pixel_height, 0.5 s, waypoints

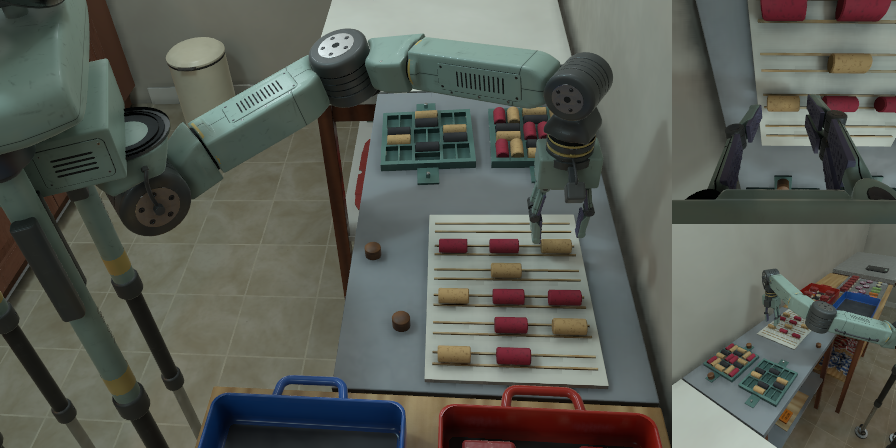R 264 731 775, 0 100 0, -99 0 12, 54. Base. Camera 795, -7 66 74, 99 11 0

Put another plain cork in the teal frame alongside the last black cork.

R557234044 B500500500
